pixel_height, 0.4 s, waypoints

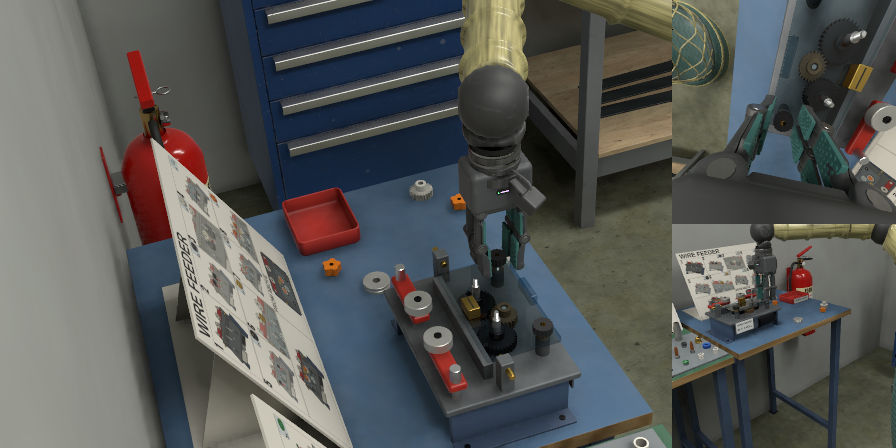R 117 878 1050, 0 100 0, -97 0 -24, 32. Camera 1009, -7 61 79, 99 11 0

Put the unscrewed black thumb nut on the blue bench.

R495251132500597500500
